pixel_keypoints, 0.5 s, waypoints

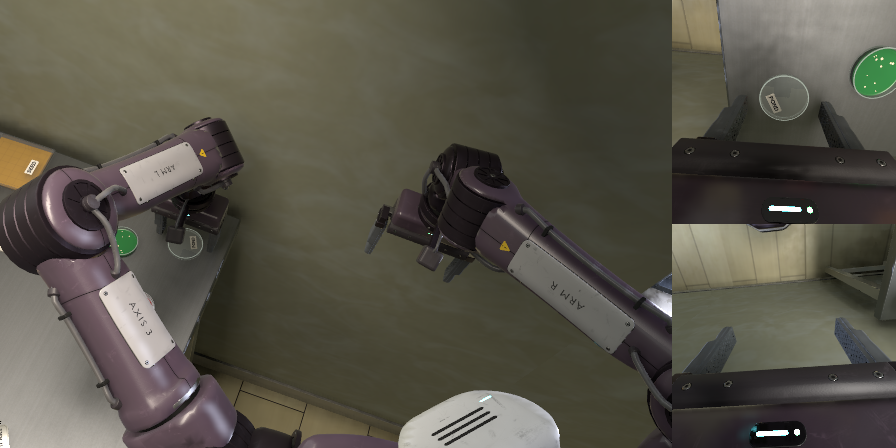R 107 50 999, -24 51 83, -94 -35 -5, 110. L -253 19 1184, -24 51 83, -94 -35 -6, 78. Camera 1086, 24 -51 -83

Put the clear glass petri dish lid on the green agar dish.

R603485501 L355468516323509515377539514
